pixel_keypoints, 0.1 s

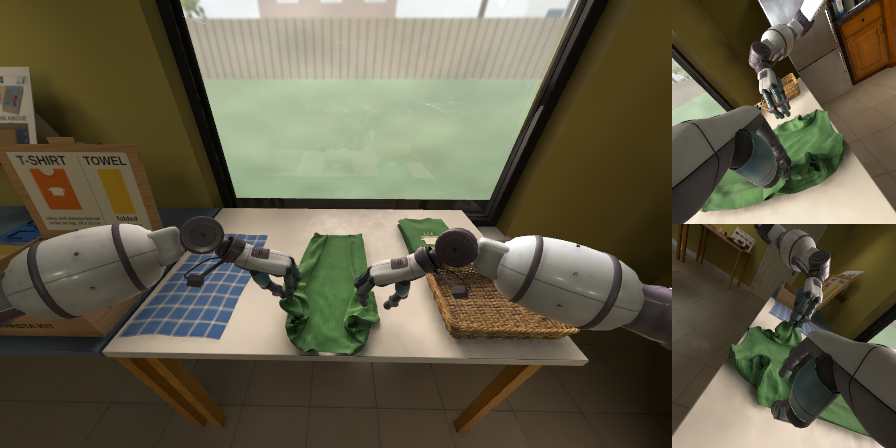R 111 210 609, -17 79 58, -97 -24 3, 41, tips 21 27 153, 30 89 155, 6 88 154. L -132 184 599, 21 79 58, -97 25 2, 0, tips 18 -48 153, 26 -64 155, 5 -61 155. Base. Head 0 35. Camera 581, 0 -82 -57

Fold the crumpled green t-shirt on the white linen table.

R551574509548620508530613509t501501500i500500500m500500500 L433555500t506472489i503520491m501510494 B500500500
